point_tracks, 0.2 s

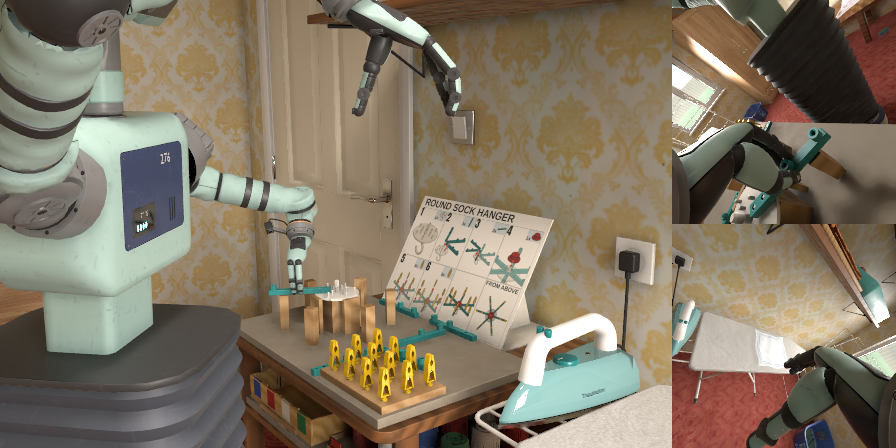R 74 -127 750, 3 98 20, 98 1 -20, 81, tips 13 -10 103, 18 89 104, 3 90 105. L -88 144 1560, 5 98 18, -1 -18 98, 9, tips 13 -29 104, 18 -51 105, 4 -51 105. Base. Camera 567, -3 -98 -20
0: (402.1, -11.0, 0.725)
1: (357.4, 106.3, 0.760)
2: (450.4, 104.2, 0.739)
3: (0.013, -0.010, 0.103)
4: (0.018, 0.089, 0.104)
5: (0.003, 0.090, 0.105)
10: (292.5, 234.8, 1.539)
11: (296.1, 285.3, 1.575)
12: (295.5, 288.8, 1.546)
13: (0.013, -0.029, 0.104)
14: (0.018, -0.051, 0.105)
15: (0.004, -0.051, 0.105)
base: (0.000, 0.000, 0.000)

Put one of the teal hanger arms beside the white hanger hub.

0: (402.4, -11.2, 0.725)
1: (357.6, 106.1, 0.760)
2: (450.6, 104.1, 0.739)
10: (292.2, 234.7, 1.539)
11: (295.9, 285.1, 1.575)
12: (295.2, 288.7, 1.546)
13: (0.013, -0.028, 0.104)
14: (0.018, -0.052, 0.105)
15: (0.004, -0.052, 0.105)
